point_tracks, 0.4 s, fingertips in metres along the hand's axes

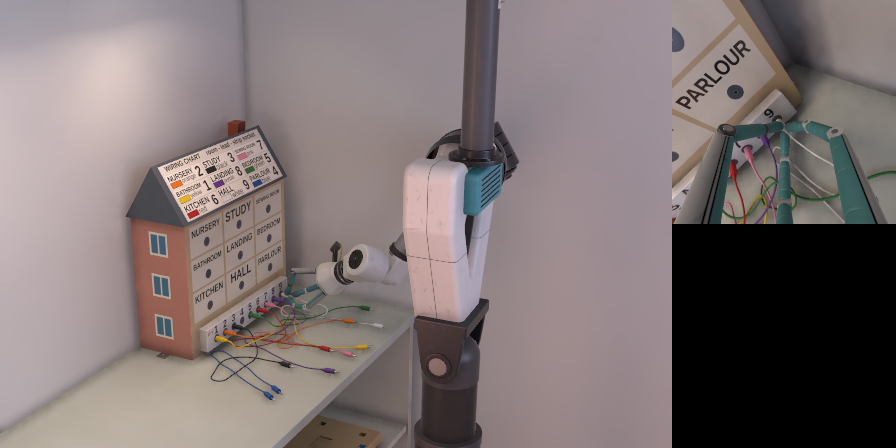R -116 181 2446, -65 31 70, 62 74 25, 4, tips 0 -8 198, 6 6 199, -7 6 199. Base. Camera 1011, -1 -94 -33
0: (319.5, 281.6, 2.363)
1: (286.5, 290.8, 2.443)
2: (292.4, 297.5, 2.449)
3 thumb: (0.000, -0.008, 0.198)
4 index: (0.006, 0.006, 0.199)
5 middle: (-0.007, 0.006, 0.199)
base: (0.000, 0.000, 0.000)

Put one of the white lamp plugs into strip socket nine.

0: (316.7, 280.2, 2.365)
1: (282.5, 287.9, 2.444)
2: (290.8, 297.2, 2.452)
3 thumb: (0.000, 0.006, 0.193)
4 index: (-0.016, -0.009, 0.189)
5 middle: (0.013, -0.008, 0.189)
